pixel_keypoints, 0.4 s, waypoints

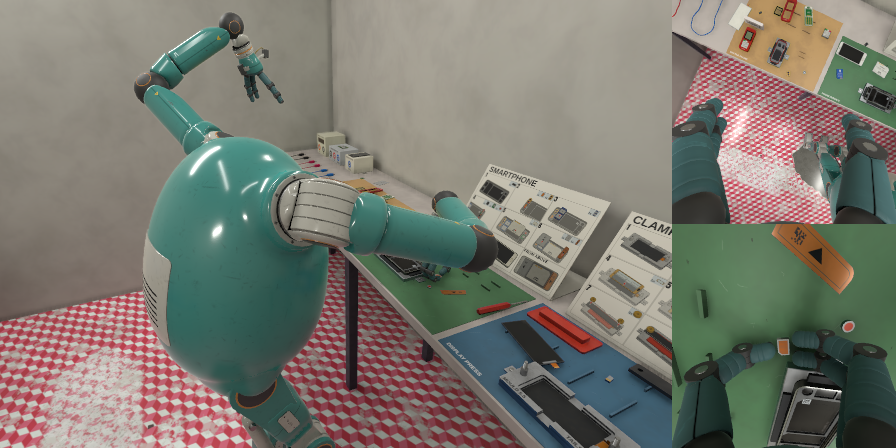R 304 158 1141, 2 91 40, -79 26 -55, 16, tips 0 -17 130, 12 16 131, -12 16 131. L -234 -424 1288, 32 70 64, 70 28 -66, 126, tips 0 75 145, 12 -74 147, -12 -74 147. Base. Camera 626, -2 -91 -42

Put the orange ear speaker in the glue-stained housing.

R604524500603576497597580503t500507500i500493500m500493500 L413259500 B500500500
